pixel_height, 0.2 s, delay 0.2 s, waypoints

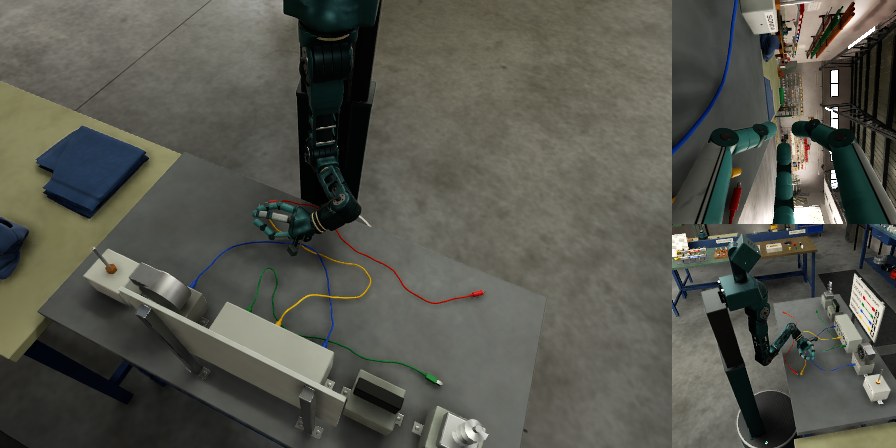R -165 936 638, -98 2 21, 11 -82 56, 22, tips 0 -19 152, 17 10 153, -16 9 153. Base. Camera 1032, 4 83 55, 100 -5 0

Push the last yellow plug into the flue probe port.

R264214075472516482501t500501500i500500500m500500500 B500500500
